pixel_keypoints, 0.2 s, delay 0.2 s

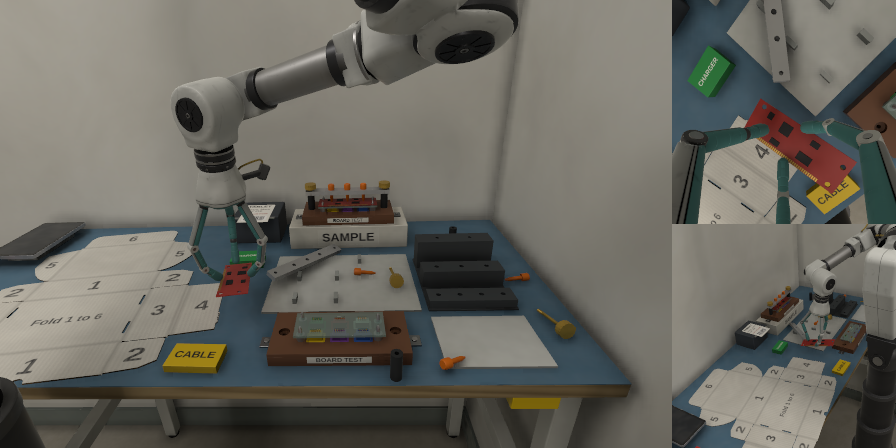R -187 81 697, 0 85 53, 19 52 -83, 48, tips 0 -28 199, 28 14 200, -27 14 200. Base. Camera 435, -4 -91 -41

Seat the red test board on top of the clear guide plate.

R423478451418554439429580462t500500500i482496496m517497496 B500500500
